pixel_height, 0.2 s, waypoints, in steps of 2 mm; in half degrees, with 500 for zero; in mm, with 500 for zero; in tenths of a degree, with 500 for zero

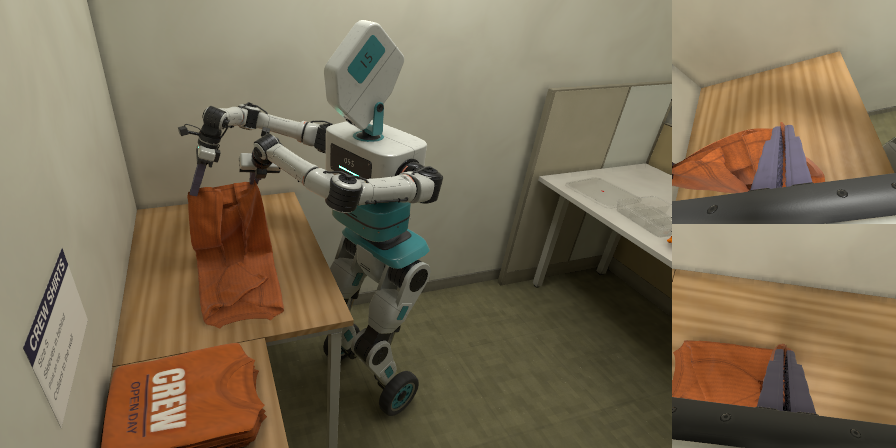R -457 699 1342, -35 93 -14, -28 4 96, 3. L -269 689 1413, -29 73 62, 95 14 28, 5. Base. Camera 1771, 1 52 85, 100 -2 0

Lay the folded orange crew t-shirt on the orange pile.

R194196532502500501497 L254185538502500500502 B500500500
